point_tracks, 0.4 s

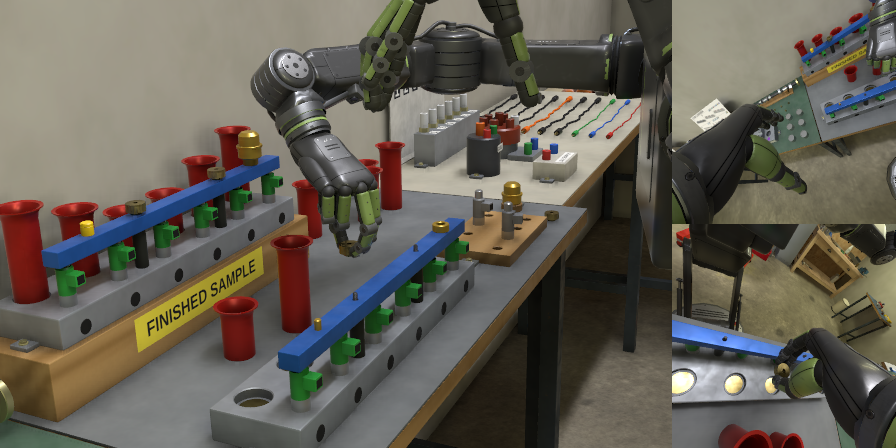R 19 22 1142, 4 95 30, 64 21 -74, 17, tips 15 31 125, 23 61 125, 6 65 125, -10 43 56, -22 42 51. L 93 -104 719, 4 95 30, 97 3 -24, 96, tips 15 12 123, 21 -106 124, 4 -106 125, -13 -107 122, -28 -104 102. Base. Camera 519, -4 -95 -30
0: (346.3, 147.1, 1.106)
1: (340.6, 237.2, 1.156)
2: (359.9, 243.7, 1.128)
3: (0.015, 0.031, 0.125)
4: (0.023, 0.061, 0.125)
5: (0.006, 0.065, 0.125)
6: (-0.010, 0.043, 0.056)
7: (-0.022, 0.042, 0.051)
10: (451.8, -68.2, 0.682)
11: (527.5, 90.8, 0.705)
12: (380.5, 91.3, 0.733)
13: (0.015, 0.012, 0.123)
14: (0.021, -0.106, 0.124)
15: (0.004, -0.106, 0.125)
16: (-0.013, -0.107, 0.122)
17: (-0.028, -0.104, 0.102)
base: (0.000, 0.000, 0.000)

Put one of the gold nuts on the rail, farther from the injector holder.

0: (348.0, 158.4, 1.016)
1: (344.2, 257.6, 1.059)
2: (360.4, 260.7, 1.047)
3: (0.014, 0.039, 0.122)
4: (0.023, 0.059, 0.124)
5: (0.006, 0.057, 0.123)
6: (-0.011, 0.043, 0.056)
10: (452.0, -68.7, 0.681)
11: (527.7, 90.5, 0.704)
12: (380.5, 91.0, 0.732)
